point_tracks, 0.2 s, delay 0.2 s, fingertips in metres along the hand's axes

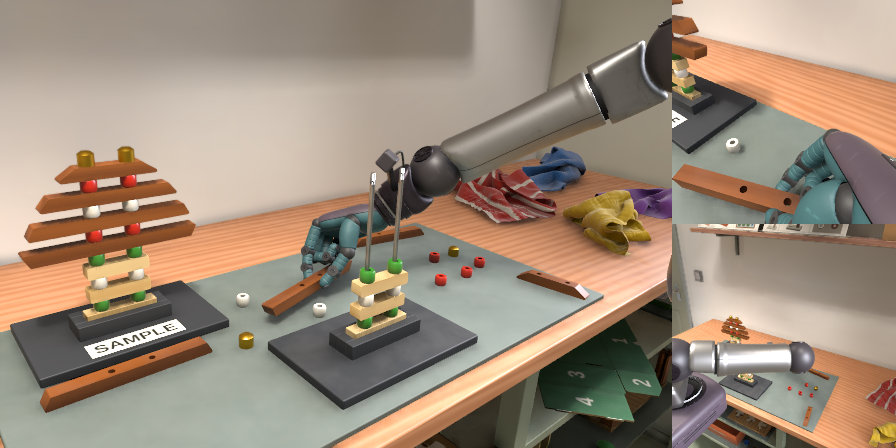R -28 79 843, -36 91 -21, -84 -22 50, 5, tips 15 32 124, 15 61 125, 7 44 68, -10 40 60, -21 40 54. Base. Camera 394, 4 -94 -33
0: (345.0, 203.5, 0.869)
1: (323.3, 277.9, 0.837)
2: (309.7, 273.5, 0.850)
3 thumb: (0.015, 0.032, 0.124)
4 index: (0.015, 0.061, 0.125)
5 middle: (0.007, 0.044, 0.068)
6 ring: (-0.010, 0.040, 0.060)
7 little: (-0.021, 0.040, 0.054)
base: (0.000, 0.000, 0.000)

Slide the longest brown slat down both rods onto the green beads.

0: (359.3, 150.6, 0.815)
1: (330.9, 226.5, 0.788)
2: (319.9, 223.1, 0.799)
3 thumb: (0.017, 0.050, 0.118)
4 index: (0.018, 0.044, 0.119)
5 middle: (0.007, 0.044, 0.064)
6 ring: (-0.010, 0.041, 0.057)
7 little: (-0.021, 0.040, 0.052)
